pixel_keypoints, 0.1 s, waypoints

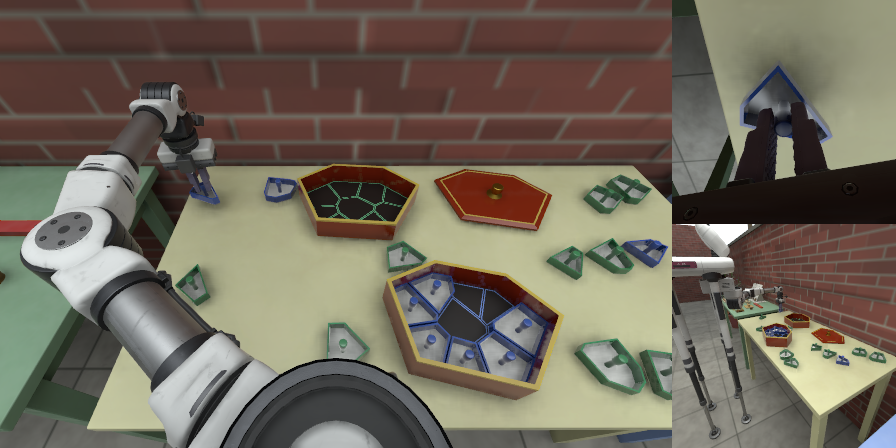R -334 -96 759, 0 65 76, 99 -12 10, 14. Base. Head 0 50. Camera 583, 0 -65 -76

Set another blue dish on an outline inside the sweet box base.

R348345403363416416373415415 B500500500 E495500
